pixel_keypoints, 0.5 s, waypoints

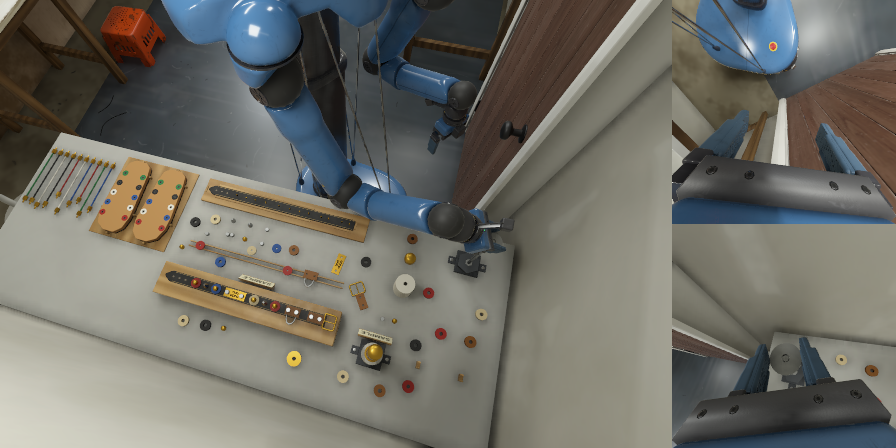R 398 38 934, 75 20 63, 4 94 -35, 43. L 354 -273 1237, 4 35 94, 80 -57 18, 94. Base. Camera 1953, -4 -35 -94

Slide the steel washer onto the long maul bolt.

R616535654638533639640559645 L615342500 B500500500
